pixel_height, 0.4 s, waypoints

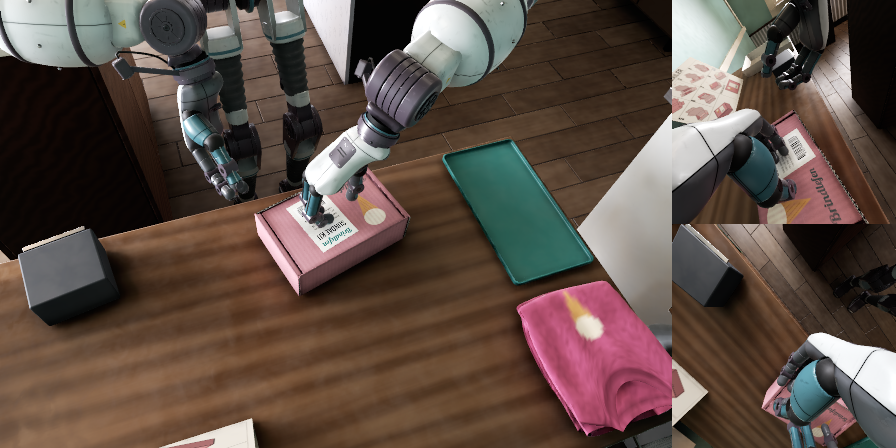R -138 667 509, 53 37 -76, -22 93 31, 20, tips 21 38 153, 30 78 155, 6 78 155. L 35 735 526, 12 99 7, 83 -14 54, 40, tips 22 -29 153, 30 -92 155, 6 -88 155. Base. Camera 835, 4 84 55, 100 -4 0

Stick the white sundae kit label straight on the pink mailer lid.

R212186184500501500501t500499500i500500500m500501500 L328191101500500500497t499500500i500505500m500500500 B499500500
